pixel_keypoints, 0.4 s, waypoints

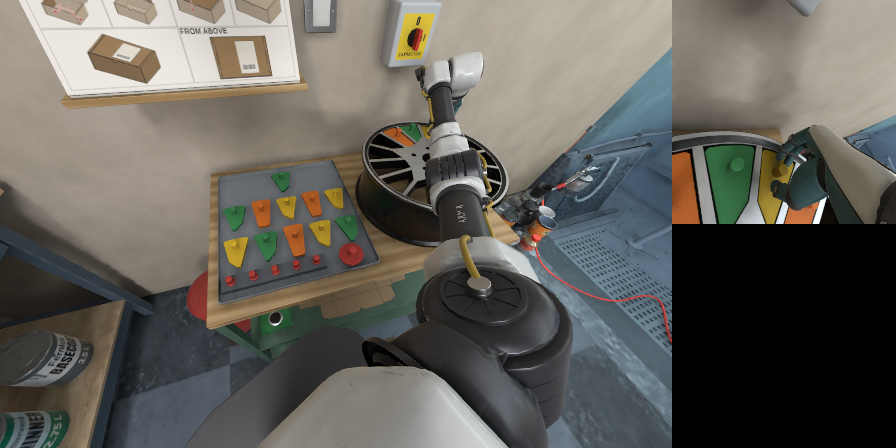R 331 -334 768, -5 61 79, 40 -71 57, 26, tips 14 26 124, 24 68 126, 7 68 125, -10 40 65, -21 38 58. Base. Head -40 49. Camera 1371, 5 -60 -80

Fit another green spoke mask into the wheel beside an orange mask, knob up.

R612291487595354484597343493t500500500i499500500m500500500r500500500l500500501 B500500500 E500500
